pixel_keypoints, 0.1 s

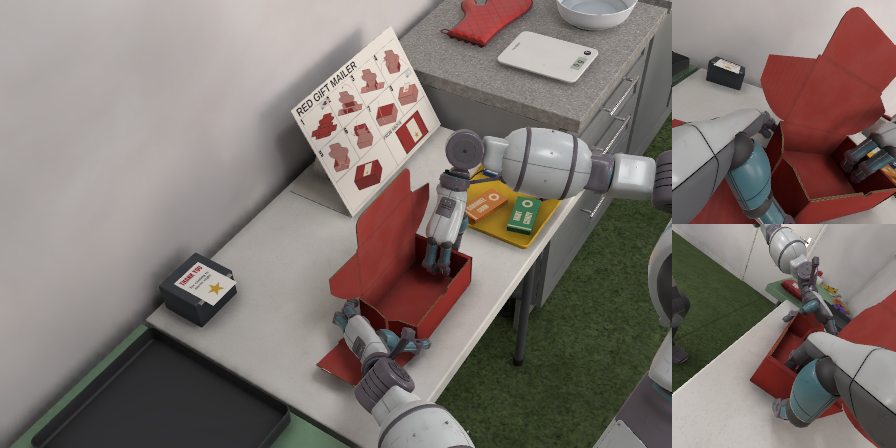R 243 81 1762, 8 72 69, -53 62 -58, 25, tips 22 35 153, 30 81 154, 5 79 154. L 111 205 1653, 52 -11 85, 82 35 -46, 119, tips 16 27 142, 30 -148 140, 6 -146 143. Base. Camera 1338, -8 -72 -69

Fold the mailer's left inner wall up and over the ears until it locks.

R610497501613547500605563502t500502500i500498500m500495500 L524668500t504509496i500496497m500495497 B500500500
